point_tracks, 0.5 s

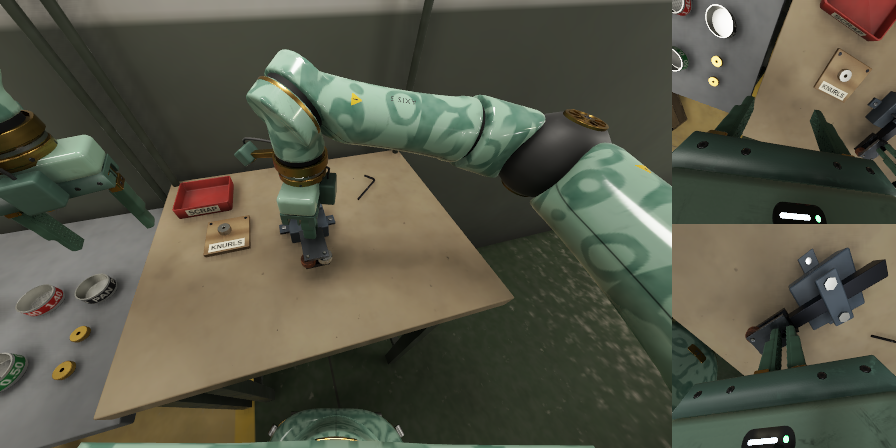R -45 8 397, 0 64 76, 10 -76 64, 9. L -323 7 321, 0 65 76, 89 -35 29, 79. Base. Camera 389, 0 -65 -76
0: (301.9, 172.0, 0.305)
1: (308.3, 233.9, 0.387)
2: (311.1, 221.4, 0.406)
10: (19.0, 154.3, 0.229)
11: (148.6, 216.3, 0.335)
12: (66.6, 240.9, 0.306)
base: (0.000, 0.000, 0.000)

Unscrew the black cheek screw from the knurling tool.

0: (302.1, 171.2, 0.305)
1: (314.4, 229.3, 0.393)
2: (305.0, 224.9, 0.400)
10: (18.9, 154.3, 0.229)
11: (148.6, 216.3, 0.335)
12: (66.6, 240.9, 0.307)
